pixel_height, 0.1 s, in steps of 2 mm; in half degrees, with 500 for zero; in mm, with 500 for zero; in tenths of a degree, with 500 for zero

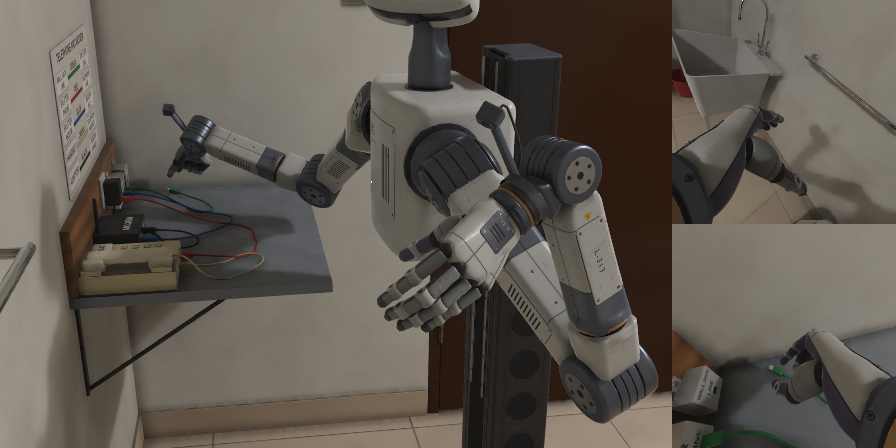R -426 644 2126, -63 73 26, 38 1 92, 14, tips 15 27 124, 15 68 125, 7 43 74, -10 40 66, -21 39 60. L 64 401 891, -78 57 24, 24 -8 97, 96, tips 15 12 123, 21 -106 124, 4 -106 125, -13 -107 122, -28 -104 102. Base. Camera 1499, -1 35 94, 100 2 0

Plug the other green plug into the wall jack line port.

R178176417501511499501t500500500i500500500m500500500r500500499l500500500 L399277549 B500500500
